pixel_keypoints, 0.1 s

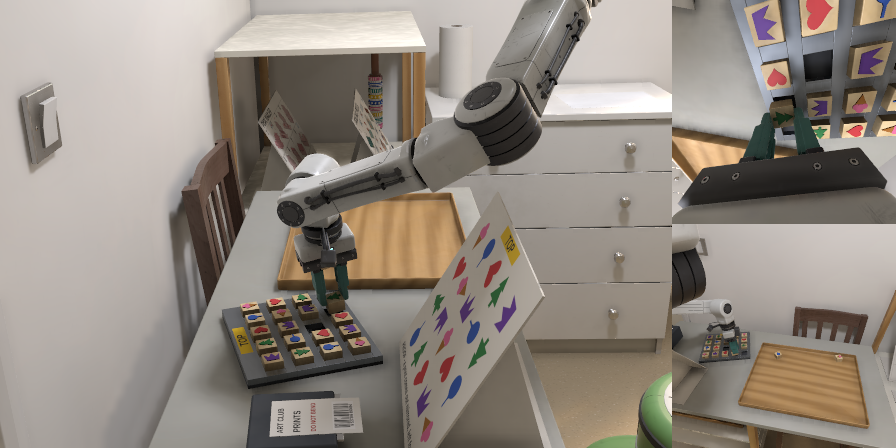R -6 122 1396, 12 85 52, -95 26 -20, 29. Base. Camera 660, -3 -93 -36

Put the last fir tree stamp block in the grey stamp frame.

R487520500500603498489609502 B500500500
